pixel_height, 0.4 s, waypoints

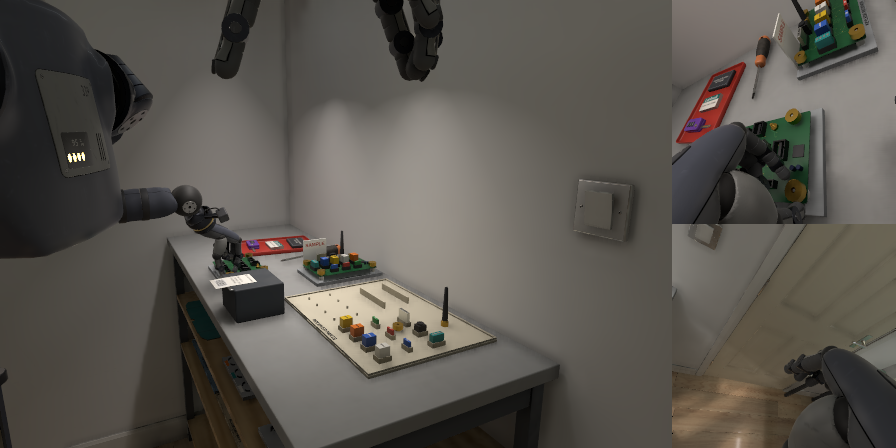R -9 -40 304, 0 100 0, 100 0 6, 96, tips 15 -12 123, 21 106 124, 4 106 125, -13 107 122, -28 104 102. L -278 369 1126, 0 100 0, -57 0 -82, 14, tips 16 -26 124, 15 -67 125, 7 -44 69, -10 -41 60, -22 -40 55. Base. Camera 414, 0 21 98, 100 0 0

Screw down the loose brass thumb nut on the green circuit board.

R320058454 L228267052500437500501t499501500i499499500m499500503r500502504l500500502 B500500500
